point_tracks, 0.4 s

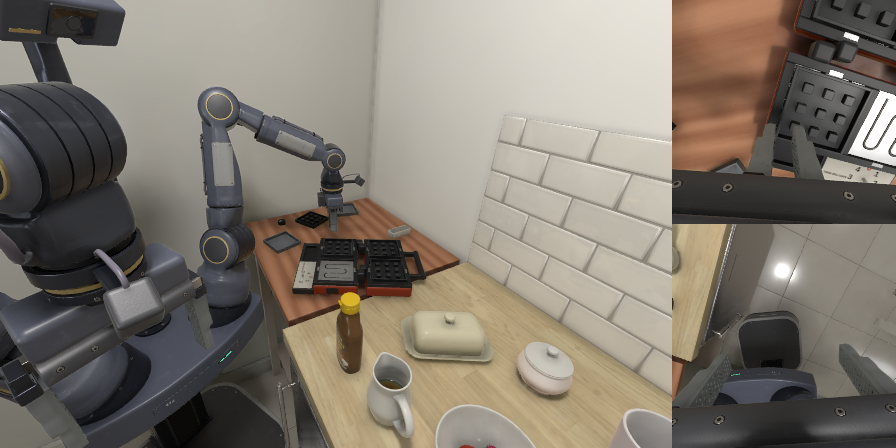R -182 148 290, 0 88 48, -57 39 -72, 110. L -10 6 964, 1 88 48, 16 47 -87, 16. Base. Camera 568, 0 -88 -48
0: (100.7, 277.9, 0.233)
1: (205.8, 332.3, 0.337)
2: (64.3, 437.2, 0.243)
10: (331.3, 189.9, 0.907)
11: (332.7, 227.5, 0.948)
12: (331.0, 222.1, 0.980)
base: (0.000, 0.000, 0.000)

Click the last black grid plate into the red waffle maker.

0: (100.8, 277.9, 0.233)
1: (206.0, 332.3, 0.337)
2: (64.5, 437.1, 0.243)
10: (321.1, 184.4, 0.998)
11: (324.4, 218.6, 1.041)
12: (320.0, 214.5, 1.070)
